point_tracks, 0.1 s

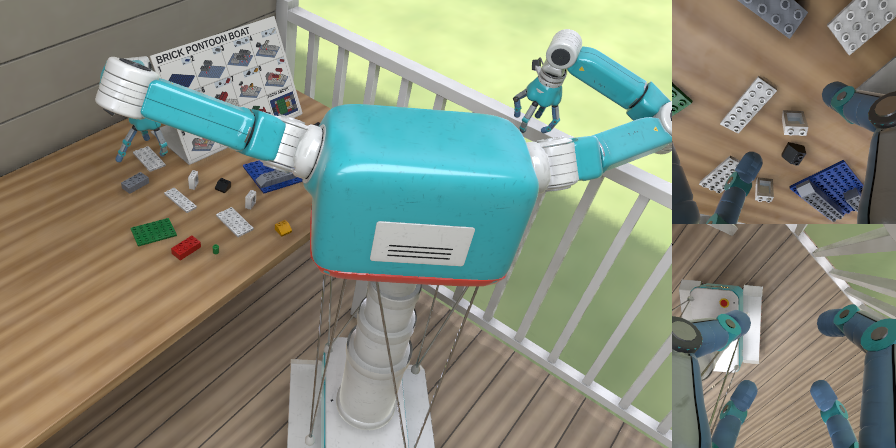R 488 -257 1605, -11 63 77, 76 55 -34, 62, tips 0 -38 123, 38 0 123, 0 37 123, -38 0 123. L -448 -196 1594, 0 66 75, -66 -56 50, 60, tips 0 42 124, 96 0 108, 0 -32 124, -96 0 108. Base. Camera 1134, 10 -72 -68
0: (547.9, 81.7, 1.513)
1: (516.3, 112.1, 1.619)
2: (544.6, 128.3, 1.591)
3: (0.000, -0.038, 0.123)
4: (0.038, 0.000, 0.123)
5: (0.000, 0.037, 0.123)
6: (-0.038, 0.000, 0.123)
10: (143.3, 105.4, 1.504)
11: (145.8, 136.2, 1.613)
12: (162.7, 152.3, 1.574)
13: (0.000, 0.042, 0.124)
14: (0.096, 0.000, 0.108)
15: (0.000, -0.032, 0.124)
16: (-0.096, 0.000, 0.108)
base: (0.000, 0.000, 0.000)

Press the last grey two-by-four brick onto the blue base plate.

0: (547.8, 81.6, 1.513)
1: (516.3, 112.1, 1.619)
2: (544.5, 128.2, 1.592)
10: (125.9, 116.5, 1.513)
11: (130.4, 147.1, 1.620)
12: (145.6, 160.1, 1.590)
13: (0.000, 0.030, 0.124)
14: (0.096, 0.000, 0.109)
15: (0.000, -0.029, 0.124)
16: (-0.096, 0.000, 0.109)
